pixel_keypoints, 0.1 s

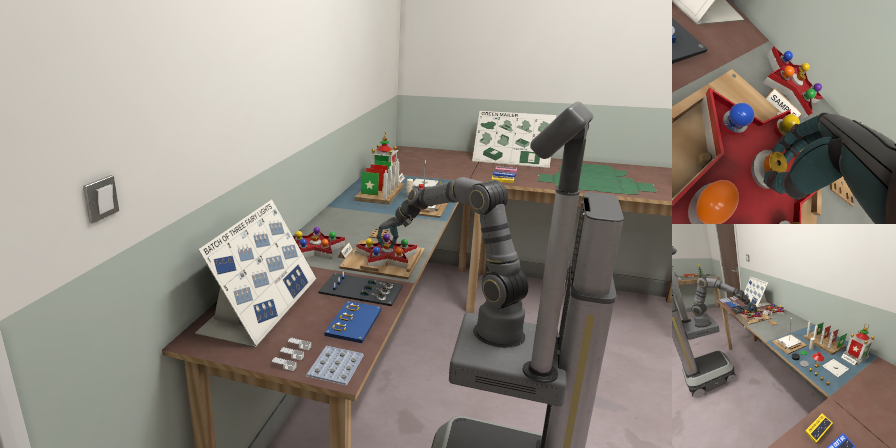R 182 74 1992, 0 93 37, -86 -18 47, 18, tips 12 24 104, 20 55 105, 5 55 104. Base. Camera 1640, -1 -93 -37

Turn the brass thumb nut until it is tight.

R551482500553531501547528499t502520493i498489497m500490497 B500500500
